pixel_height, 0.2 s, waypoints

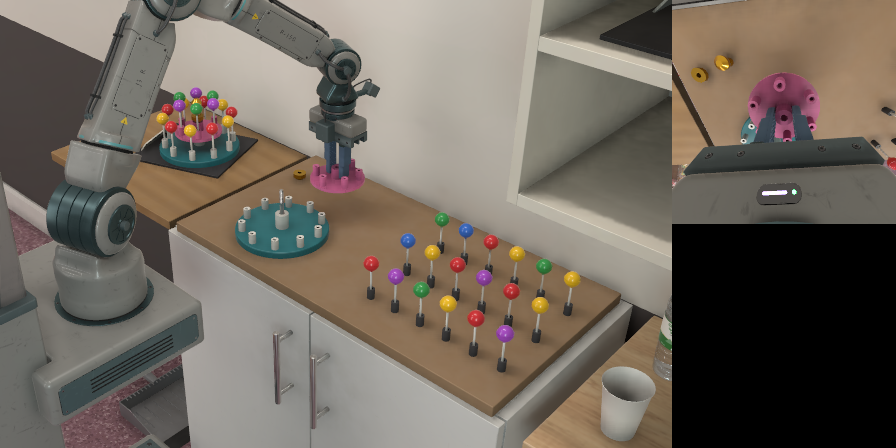R 12 849 1556, 1 100 1, 73 0 -69, 23. Base. Camera 976, 1 53 85, 100 -1 0

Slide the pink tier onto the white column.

R313164152500501501490
